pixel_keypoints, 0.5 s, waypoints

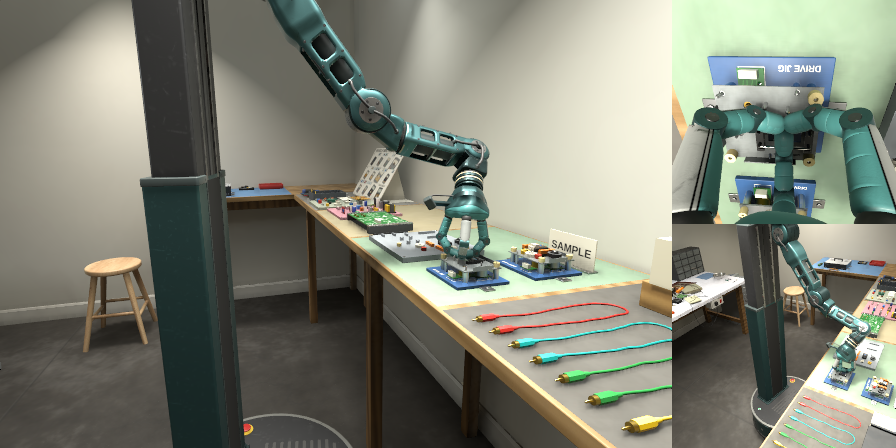R 276 78 855, -8 99 11, 26 -8 96, 1, tips 0 -8 137, 8 4 137, -9 5 137. Base. Camera 277, -2 -98 -20

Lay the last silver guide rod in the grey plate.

R630472495622553506622551499t500504497i495497496m505497496
